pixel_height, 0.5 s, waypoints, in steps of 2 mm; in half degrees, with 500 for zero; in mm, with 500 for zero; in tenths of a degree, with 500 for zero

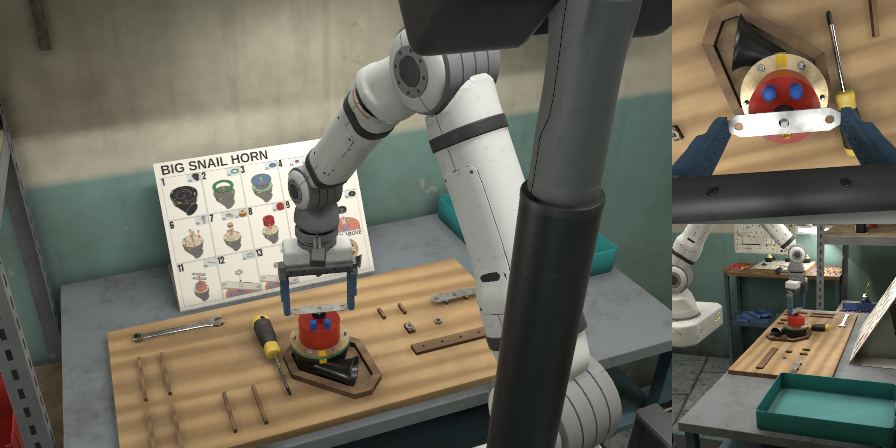R -38 707 964, 0 100 -3, -99 0 -13, 98. Base. Camera 1704, -1 50 87, 100 1 0

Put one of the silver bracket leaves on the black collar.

R318306496500500500496
